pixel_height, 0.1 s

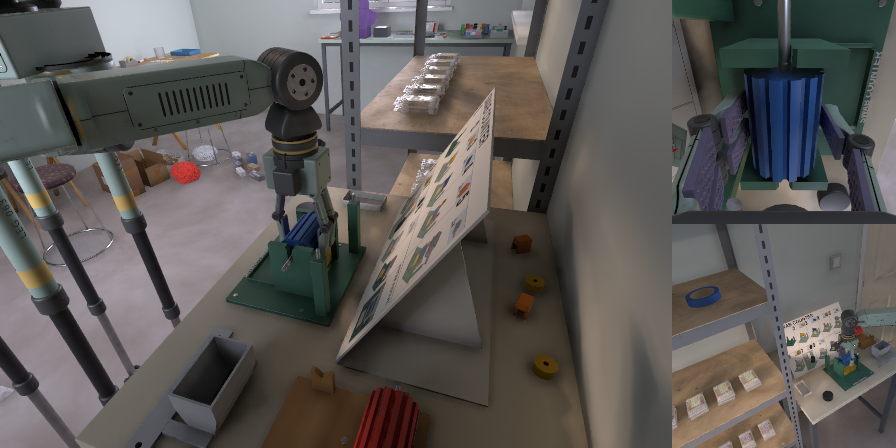R -67 351 509, 0 100 0, -94 0 34, 61. Base. Camera 435, -3 54 84, 100 5 0

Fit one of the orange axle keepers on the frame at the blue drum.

R304235084500500500504
